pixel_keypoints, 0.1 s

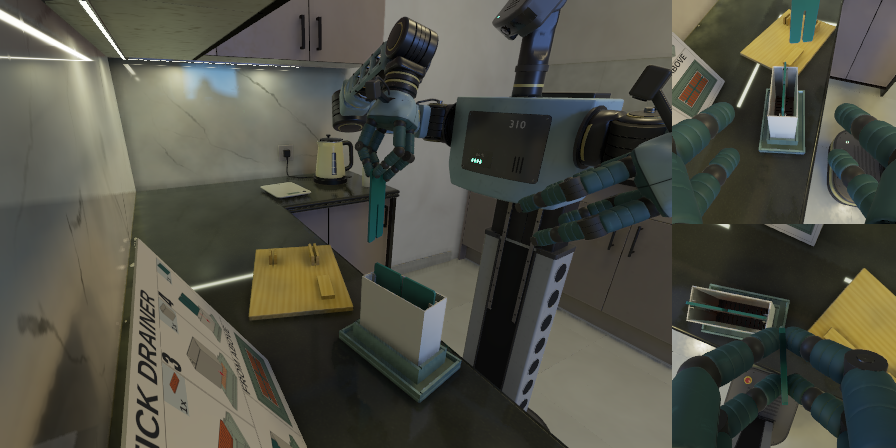R 75 -91 586, -24 97 7, -78 -24 57, 0, tips 19 -8 130, 19 6 131, -19 7 129, -19 -7 129. L 236 -14 366, -56 31 77, 74 -24 63, 66, tips 19 41 131, 19 -41 131, -19 -41 131, -19 41 131. Base. Camera 437, 1 -93 -36

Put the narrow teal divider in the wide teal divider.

R586321391568435395558431401t500518490i500472481m500478487r500522487 L862405500727467503699494495t500500500i500500500m500499500r500500500
